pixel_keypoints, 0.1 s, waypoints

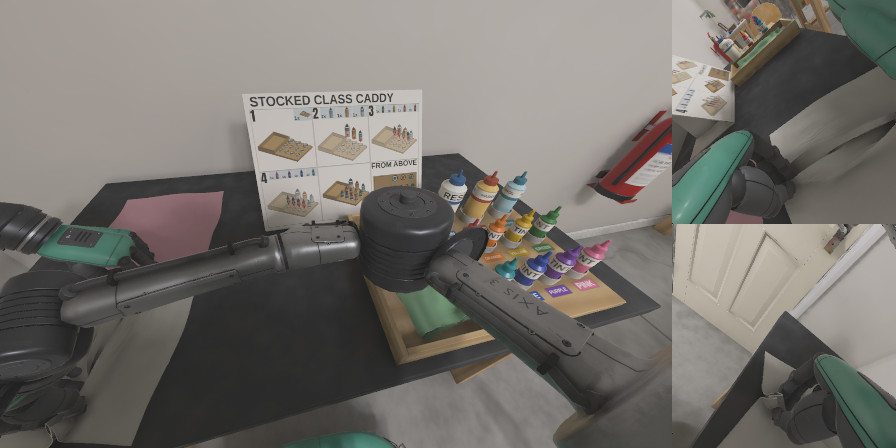R -346 241 289, -3 71 70, -97 14 -18, 1, tips 16 39 123, 20 55 125, 4 55 125, -13 52 122, -28 53 109. L -378 113 421, -2 71 70, -97 14 -17, 0, tips 16 -42 123, 22 -56 125, 4 -57 125, -13 -51 122, -28 -54 109. Base. Head -9 31. Camera 400, 3 -72 -69

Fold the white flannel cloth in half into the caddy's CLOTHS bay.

R132753489239774493224780495t501513495i500492497m499497498r501498499l500500500 L252523499292589495307585498t501489496i499508498m500504499r500501500l500500500 B500500500 E496501
